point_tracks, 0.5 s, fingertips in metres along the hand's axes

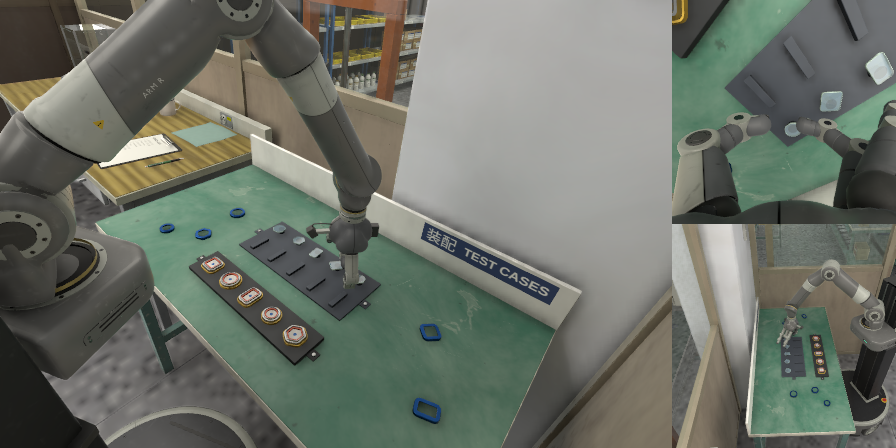R 25 125 906, -7 81 58, -11 -59 80, 31, tips 0 -28 158, 30 125 157, 0 26 160, -30 125 157. Base. Camera 685, 6 -81 -58
0: (349.1, 234.7, 0.836)
1: (346.2, 279.2, 0.886)
2: (343.6, 265.3, 0.926)
3 thumb: (0.000, -0.028, 0.158)
4 index: (0.030, 0.125, 0.157)
5 middle: (0.000, 0.026, 0.160)
6 ring: (-0.030, 0.125, 0.157)
base: (0.000, 0.000, 0.000)

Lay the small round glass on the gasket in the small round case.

0: (364.3, 236.8, 0.869)
1: (360.9, 279.5, 0.919)
2: (357.8, 266.1, 0.959)
6 ring: (-0.030, 0.124, 0.157)
